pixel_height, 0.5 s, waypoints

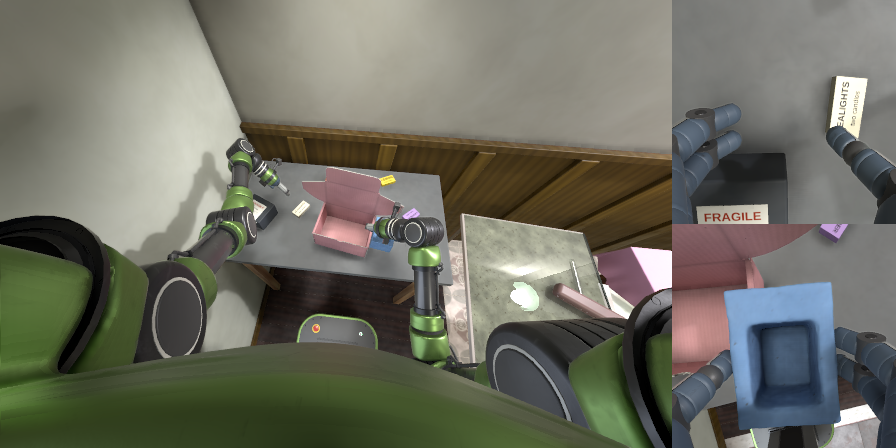R 168 705 335, 10 93 34, 96 0 -29, 70, tips 0 -44 145, 12 43 147, -12 43 147. L -247 800 594, 16 97 20, 80 0 -60, 66, tips 0 42 145, 12 -41 147, -12 -41 147. Base. Camera 919, 0 89 46, 100 0 0

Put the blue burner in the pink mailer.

R384232217500500500485t500520497i500482498m500482498 L279188121500500500501t500501501i500499500m500499500 B515535501
